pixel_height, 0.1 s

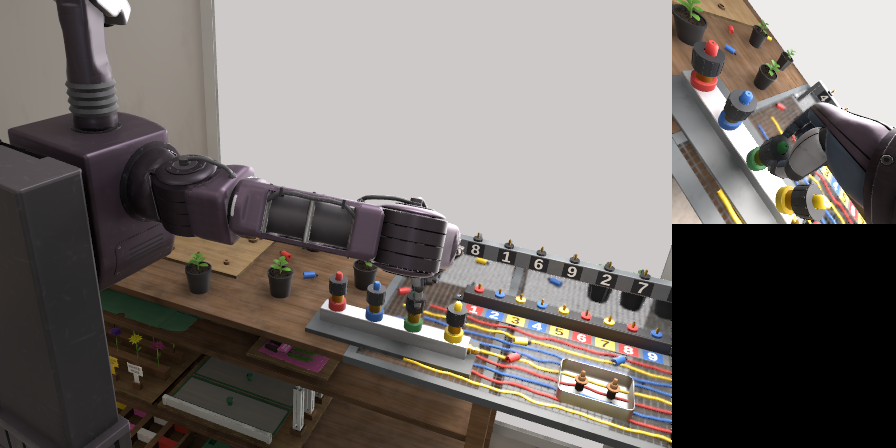R 188 654 991, 0 100 -1, 6 1 100, 20, tips 11 17 104, 12 61 105, 5 38 52, -9 36 47, -18 35 43. Base. Camera 773, 2 45 89, 100 -5 0

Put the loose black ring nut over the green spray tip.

R415296118500534500485t503515497i502485497m500500501r500499500l500500500 B500500500
